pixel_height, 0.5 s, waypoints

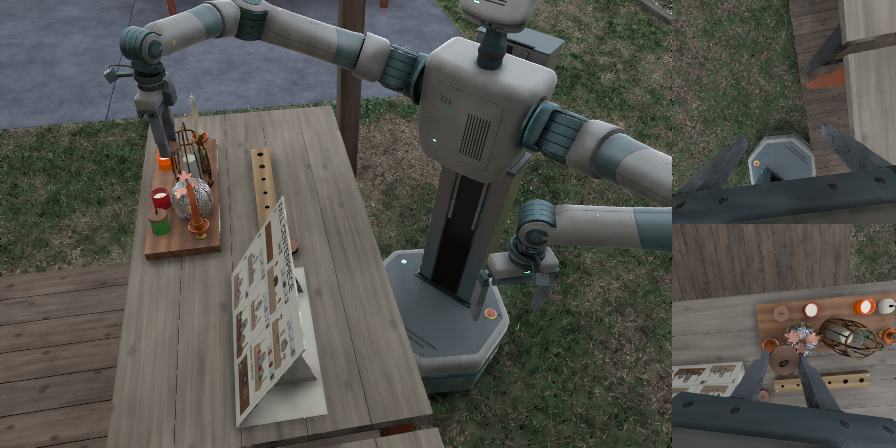R -405 764 1060, 1 100 -1, 6 1 100, 49. L 386 920 684, 2 100 -2, -99 1 -15, 128. Base. Camera 1065, 1 70 72, 100 -2 0

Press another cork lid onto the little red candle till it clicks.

R152171158501531501490 L505308146500500500500 B500500500
